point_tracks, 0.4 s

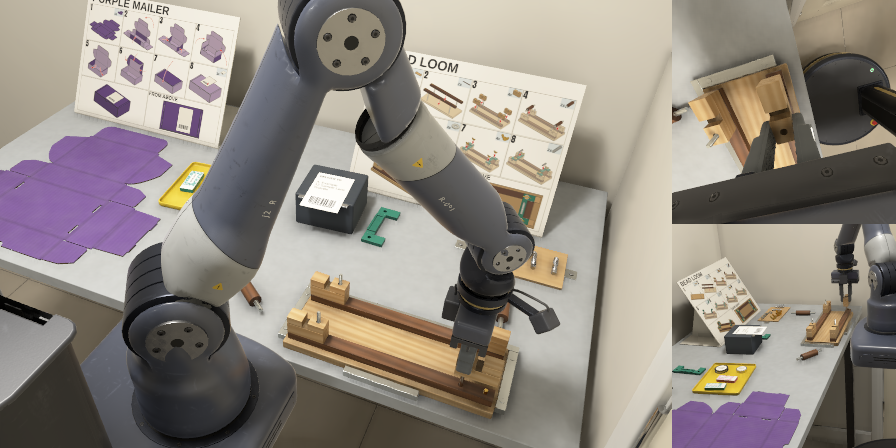R 186 189 868, -2 77 63, -37 58 -72, 22. Base. Camera 789, 2 -77 -64
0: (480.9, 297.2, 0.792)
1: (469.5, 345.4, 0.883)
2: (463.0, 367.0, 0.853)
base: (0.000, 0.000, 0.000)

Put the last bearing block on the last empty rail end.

0: (479.3, 302.5, 0.799)
1: (466.5, 355.3, 0.882)
2: (463.4, 365.7, 0.868)
